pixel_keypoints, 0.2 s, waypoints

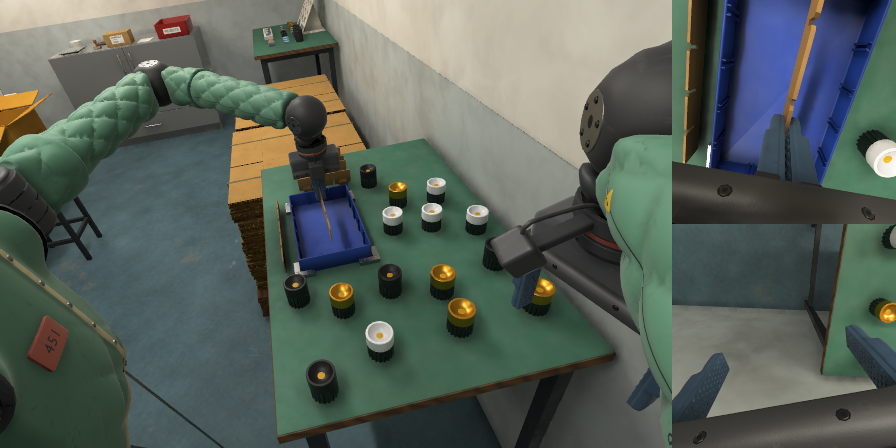R 218 104 349, 11 79 61, -44 -51 74, 110. L -39 -74 952, 12 73 67, 98 -21 6, 2. Base. Camera 638, -12 -79 -61

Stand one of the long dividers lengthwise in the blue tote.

R782520502813760501682602501 L467402510478462509472464509 B500500500
